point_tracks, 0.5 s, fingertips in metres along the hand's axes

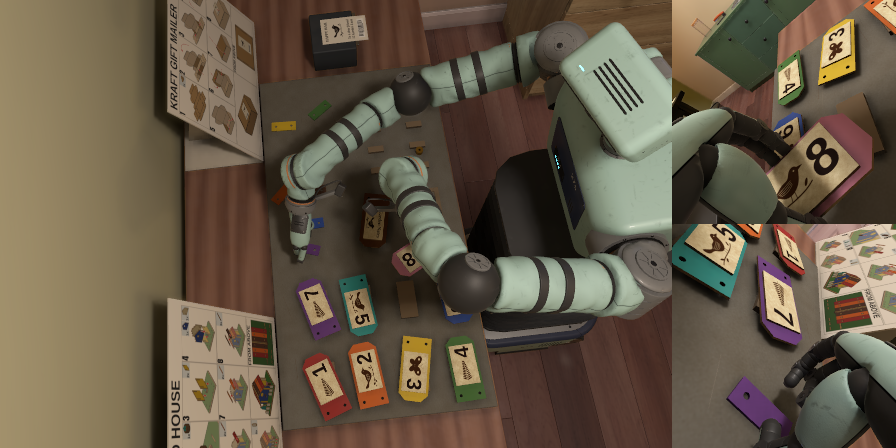R -67 49 1287, 5 37 93, -23 91 -35, 19, tips 14 17 91, 14 61 92, 5 36 62. L 178 59 1202, 6 37 93, -54 -77 35, 56, tips 13 -4 104, 18 -73 105, 4 -73 105. Base. Camera 1248, -5 -35 -93
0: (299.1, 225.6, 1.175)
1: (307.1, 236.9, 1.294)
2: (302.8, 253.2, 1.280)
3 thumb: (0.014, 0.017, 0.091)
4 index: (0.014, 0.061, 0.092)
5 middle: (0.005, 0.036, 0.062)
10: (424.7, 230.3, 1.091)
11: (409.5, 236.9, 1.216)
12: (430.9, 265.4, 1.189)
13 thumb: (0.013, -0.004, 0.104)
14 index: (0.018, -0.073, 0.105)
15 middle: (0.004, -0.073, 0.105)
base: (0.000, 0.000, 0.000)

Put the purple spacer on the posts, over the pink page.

0: (299.0, 225.8, 1.176)
1: (306.9, 237.1, 1.294)
2: (302.4, 253.5, 1.280)
3 thumb: (0.013, 0.017, 0.091)
5 middle: (0.005, 0.037, 0.062)
10: (429.5, 211.0, 1.105)
11: (424.6, 220.2, 1.227)
12: (422.0, 247.0, 1.204)
13 thumb: (0.013, -0.012, 0.105)
14 index: (0.018, -0.069, 0.105)
15 middle: (0.004, -0.069, 0.105)
